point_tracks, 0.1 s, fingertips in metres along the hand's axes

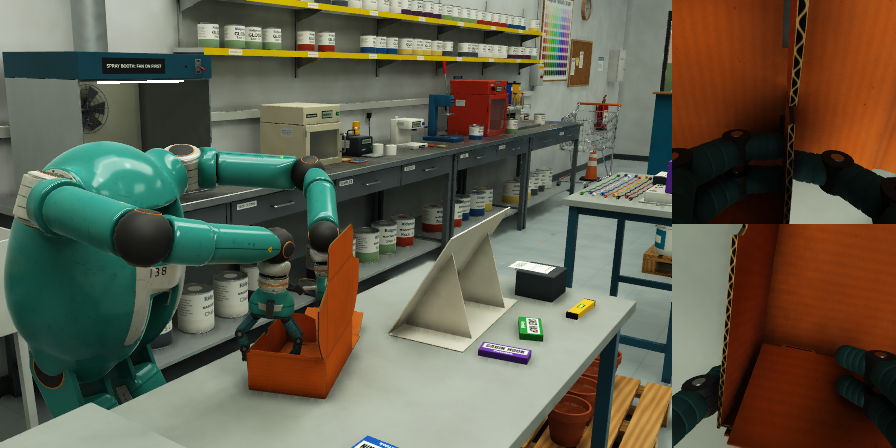R -138 269 1381, -9 97 24, 100 9 1, 71, tips 0 -44 145, 12 43 145, -12 45 145. L -1 256 1561, 11 97 20, 25 -22 94, 0, tips 0 9 128, 12 -6 129, -12 -6 129. Base. Camera 1438, 1 -97 -23
0: (271.1, 299.7, 1.352)
1: (245.0, 353.2, 1.380)
2: (289.6, 356.9, 1.381)
3 thumb: (0.000, -0.044, 0.145)
4 index: (0.012, 0.043, 0.145)
5 middle: (-0.012, 0.045, 0.145)
10: (328.6, 284.4, 1.537)
11: (335.5, 332.6, 1.571)
12: (333.4, 335.9, 1.552)
13 thumb: (0.000, 0.009, 0.128)
14 index: (0.012, -0.006, 0.129)
15 middle: (-0.012, -0.006, 0.129)
base: (0.000, 0.000, 0.000)

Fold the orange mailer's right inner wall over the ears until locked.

0: (273.7, 304.0, 1.348)
1: (244.9, 355.8, 1.377)
2: (288.3, 362.6, 1.376)
3 thumb: (0.000, -0.043, 0.144)
5 middle: (-0.012, 0.043, 0.146)
10: (328.0, 288.3, 1.542)
11: (334.5, 336.2, 1.576)
12: (332.3, 339.5, 1.557)
13 thumb: (0.000, -0.002, 0.121)
14 index: (0.012, 0.004, 0.125)
15 middle: (-0.012, 0.003, 0.125)
